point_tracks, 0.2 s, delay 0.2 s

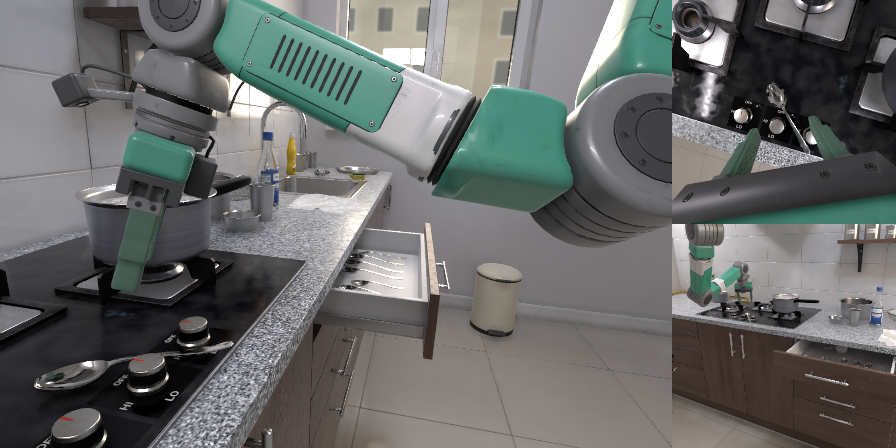R -189 34 365, -34 93 17, -29 -27 92, 68. Camera 395, 5 -97 -24
0: (169.1, 137.1, 0.345)
1: (125.8, 277.7, 0.325)
2: (143.1, 244.1, 0.405)

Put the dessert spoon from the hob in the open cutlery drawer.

0: (152.8, 180.9, 0.346)
1: (107.8, 319.2, 0.331)
2: (129.9, 284.6, 0.400)
